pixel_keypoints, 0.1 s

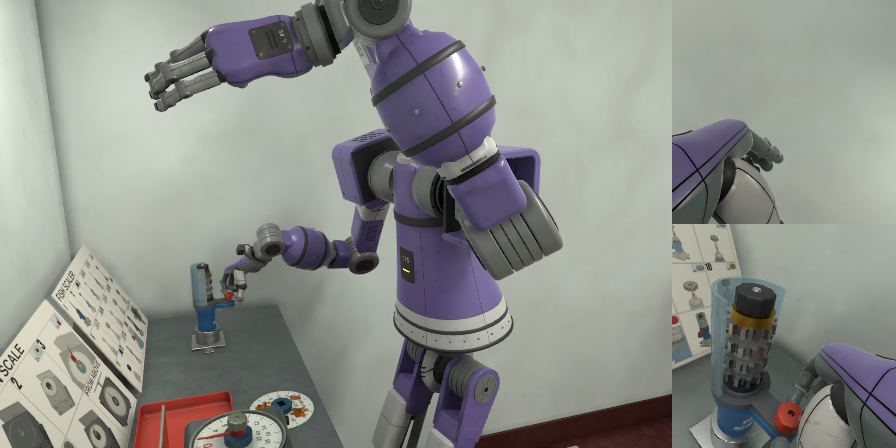R -296 211 1375, -23 97 3, -65 -17 74, 18, tips 16 24 107, 17 70 108, 7 43 74, -10 40 66. L -159 -170 587, -66 24 71, 68 -21 70, 96, tips 15 12 123, 21 -106 124, 4 -106 125, -13 -107 122. Base. Camera 648, -1 -97 -24

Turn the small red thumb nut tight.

R408549503403614501394608505t500500500i500499500m500500500r500500500 L421206499 B500500500
